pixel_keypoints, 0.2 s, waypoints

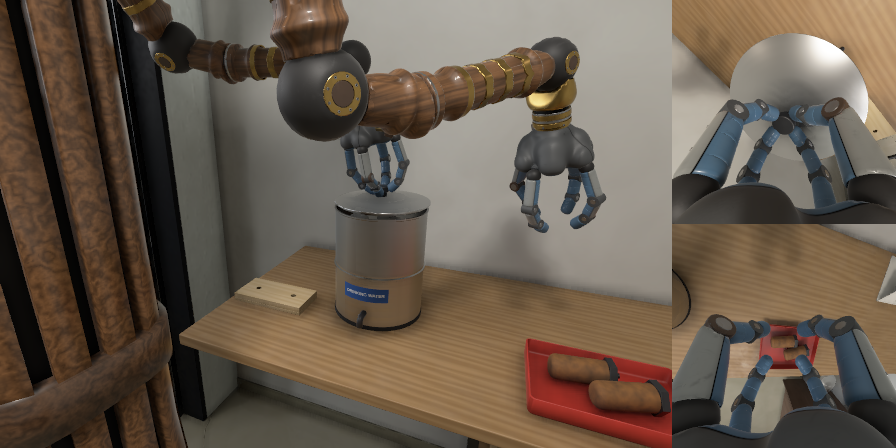R 427 -18 743, 28 86 43, 51 25 -82, 60, tips 0 -40 179, 39 0 179, 0 40 179, -40 0 178. L 108 -87 899, 27 88 38, -39 46 -80, 27, tips 0 24 176, 23 0 176, 0 -23 176, -24 0 176. Camera 518, 0 -95 -31

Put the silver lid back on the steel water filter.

R714400500698478497735491503t500500500i500500500m500500500r500499500 L532374500543452507546443494t501478486i463497473m503536475r536499474
